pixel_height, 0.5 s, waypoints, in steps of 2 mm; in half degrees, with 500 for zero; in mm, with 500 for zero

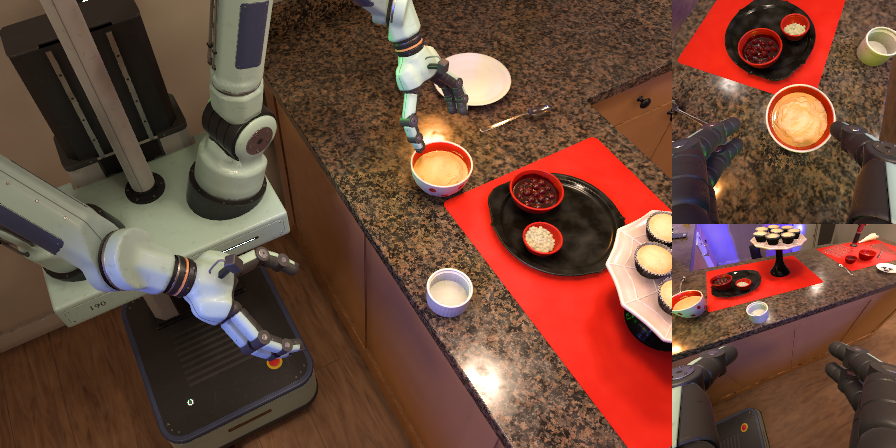R -121 910 487, 77 64 6, 2 6 -100, 119, tips 0 -73 177, 15 68 178, -15 68 178. L 178 991 969, 36 88 -31, -65 0 -76, 116, tips 0 72 177, 15 -66 178, -15 -67 178. Camera 2047, -4 81 58, 100 4 0

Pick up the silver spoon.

R340277553511499498467t500514500i500479500m500479500 L458108524511460513466t500485499i500521497m500522498
